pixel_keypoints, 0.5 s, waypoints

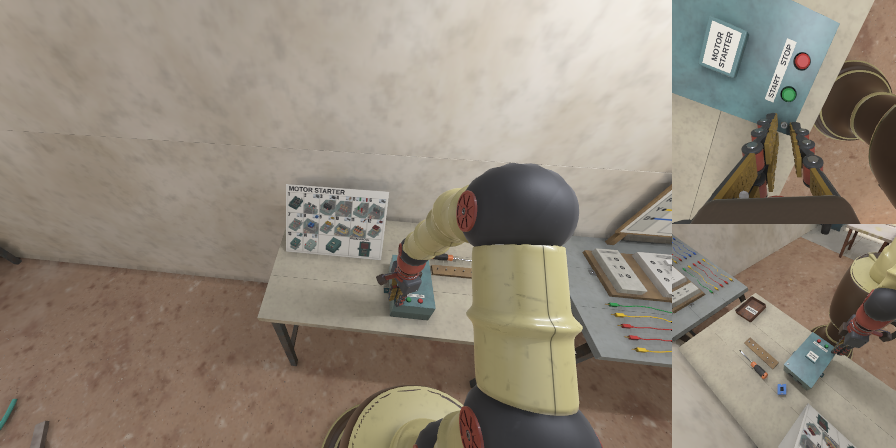R 208 256 910, 0 67 74, 31 70 -64, 15. Base. Camera 972, 0 -67 -75

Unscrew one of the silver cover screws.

R567580506563603502557612510 B500500500
